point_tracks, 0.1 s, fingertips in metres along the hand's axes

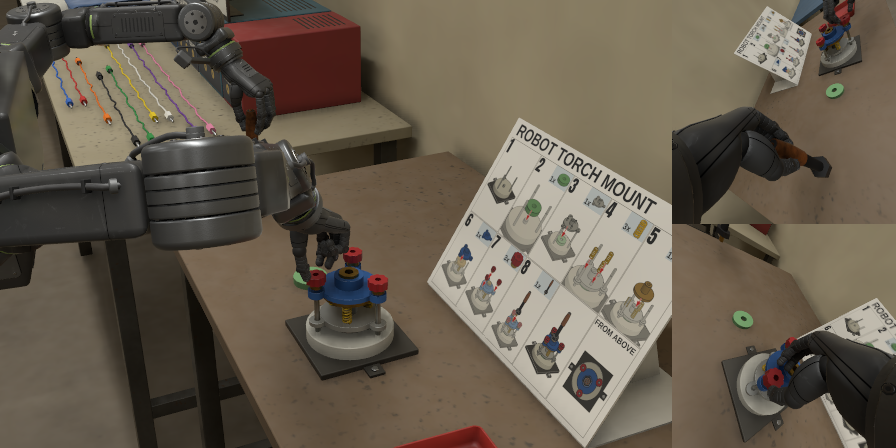R -29 60 1149, 1 89 45, 54 -38 75, 30, tips 13 20 104, 20 62 105, 5 63 105, -9 34 55, -18 33 50. L -149 -175 1492, 2 89 46, -90 -18 39, 15, tips 13 -24 105, 18 -53 106, 4 -50 106, -10 -45 102, -23 -46 92. Base. Camera 715, -2 -89 -46
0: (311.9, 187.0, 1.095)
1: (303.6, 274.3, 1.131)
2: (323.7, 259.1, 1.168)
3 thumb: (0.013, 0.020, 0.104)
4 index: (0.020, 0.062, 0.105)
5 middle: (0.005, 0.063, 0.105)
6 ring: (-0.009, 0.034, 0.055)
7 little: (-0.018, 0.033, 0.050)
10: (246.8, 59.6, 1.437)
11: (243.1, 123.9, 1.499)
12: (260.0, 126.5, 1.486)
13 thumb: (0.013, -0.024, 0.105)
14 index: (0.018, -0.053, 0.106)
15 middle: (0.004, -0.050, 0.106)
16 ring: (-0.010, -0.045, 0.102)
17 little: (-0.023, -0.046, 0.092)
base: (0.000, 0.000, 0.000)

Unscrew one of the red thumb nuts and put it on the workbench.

0: (312.8, 187.9, 1.097)
1: (297.1, 272.1, 1.140)
2: (333.4, 261.7, 1.163)
3 thumb: (0.013, 0.015, 0.104)
4 index: (0.020, 0.064, 0.105)
5 middle: (0.006, 0.064, 0.105)
6 ring: (-0.008, 0.034, 0.055)
7 little: (-0.017, 0.033, 0.050)
10: (247.0, 59.4, 1.437)
11: (246.8, 124.3, 1.496)
12: (256.5, 125.8, 1.488)
13 thumb: (0.016, -0.039, 0.101)
14 index: (0.017, -0.039, 0.101)
15 middle: (0.004, -0.049, 0.105)
